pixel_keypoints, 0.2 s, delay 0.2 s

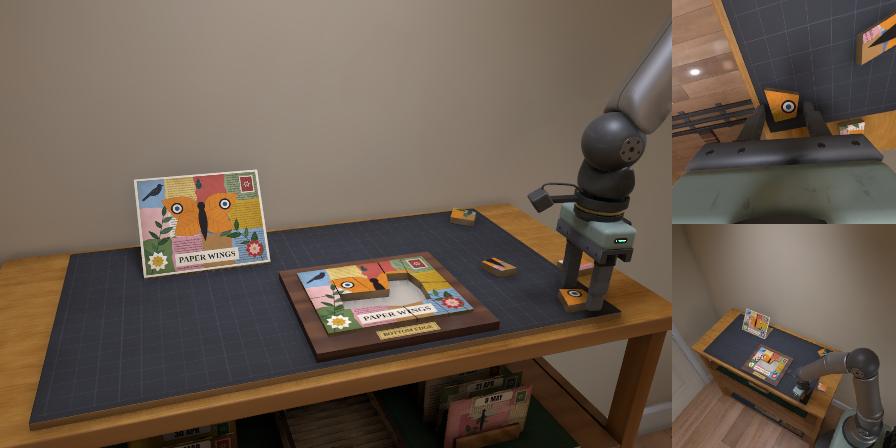R 360 97 829, -1 92 40, -17 -39 90, 55. Base. Camera 449, 1 -92 -40

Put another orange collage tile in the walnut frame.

R758485500753612510732583490
